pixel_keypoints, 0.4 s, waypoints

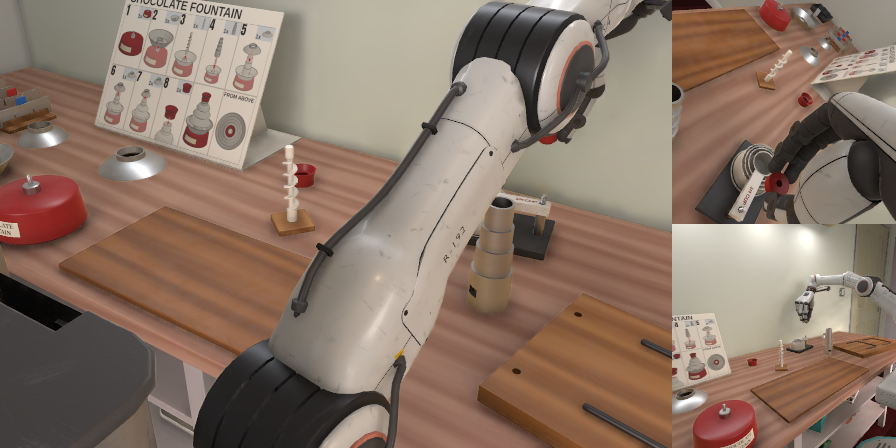R 309 -140 950, 4 84 54, -94 -16 31, 20, tips 21 44 176, 33 86 178, 9 85 177, -14 61 79, -31 59 72. Base. Camera 553, 0 -87 -50

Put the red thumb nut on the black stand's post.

R723292553718408547701404542t500517495i499492498m500491496r500500500l501500500
